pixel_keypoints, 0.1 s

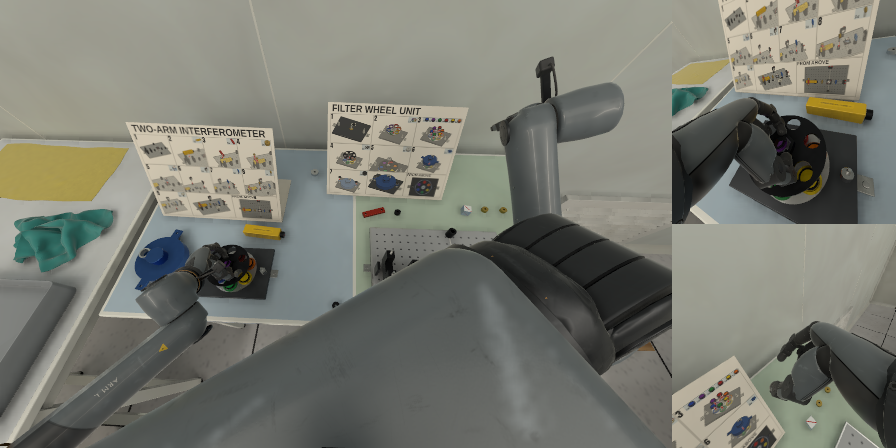R 414 -243 546, -26 -13 96, 92 -34 20, 19, tips 17 22 123, 26 71 125, 6 44 75, -13 40 66. L -305 114 631, 29 32 91, 60 67 -43, 15, tips 17 -24 108, 26 -67 109, 6 -45 64, -14 -42 56. Base. Head -28 60. Camera 673, 0 -49 -87

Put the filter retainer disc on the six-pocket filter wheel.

R729322500661354499675346502t500500500i500500500m500500500r500500500 L358549514395565517392557507t502492497i499510495m500500500r500500500
